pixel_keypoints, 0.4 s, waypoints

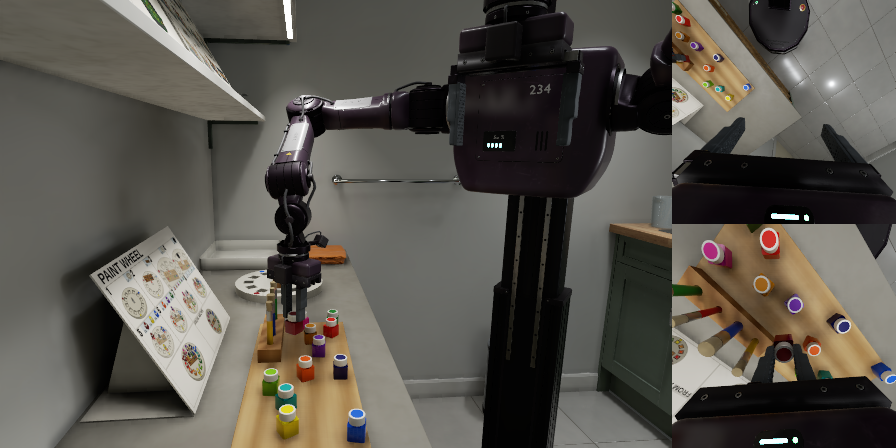R -90 191 881, -1 98 17, 83 11 -55, 25. L 199 -104 482, -1 98 18, 78 12 -61, 110. Base. Camera 470, 1 -98 -18

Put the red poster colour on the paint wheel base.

R471530614467602604475604621 L676203500 B500500500
